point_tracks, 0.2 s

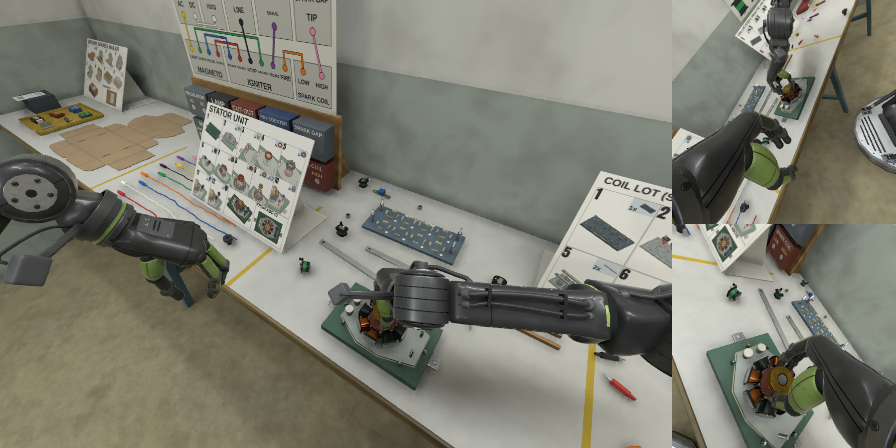R 92 169 580, -2 75 66, 5 -66 75, 36, tips 15 19 124, 24 69 125, 6 71 126, -10 42 56, -22 42 51. L -215 100 455, -1 75 66, -96 17 -21, 33, tips 15 -23 124, 24 -70 125, 6 -71 125, -10 -40 66, -22 -39 59. Base. Head 6 41. Camera 1381, 0 -75 -66
0: (391.3, 270.1, 0.501)
1: (383.4, 323.1, 0.560)
2: (381.4, 297.7, 0.601)
3: (0.015, 0.019, 0.124)
4: (0.024, 0.069, 0.125)
5: (0.006, 0.071, 0.126)
6: (-0.010, 0.042, 0.056)
7: (-0.022, 0.042, 0.051)
10: (165.3, 230.7, 0.376)
11: (175.3, 292.6, 0.450)
12: (212.1, 285.3, 0.460)
13: (0.015, -0.023, 0.124)
14: (0.024, -0.070, 0.125)
15: (0.006, -0.071, 0.125)
16: (-0.010, -0.040, 0.066)
17: (-0.022, -0.039, 0.059)
base: (0.000, 0.000, 0.000)
head: (0.099, 0.719)

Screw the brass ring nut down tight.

0: (391.5, 270.6, 0.499)
1: (381.5, 319.9, 0.564)
2: (384.1, 301.1, 0.595)
3: (0.015, 0.021, 0.124)
4: (0.024, 0.068, 0.125)
5: (0.006, 0.070, 0.126)
6: (-0.010, 0.041, 0.057)
7: (-0.021, 0.041, 0.052)
10: (165.3, 230.9, 0.376)
11: (175.3, 292.7, 0.450)
12: (212.0, 285.4, 0.461)
13: (0.015, -0.022, 0.124)
16: (-0.010, -0.040, 0.065)
17: (-0.021, -0.039, 0.058)
head: (0.101, 0.718)
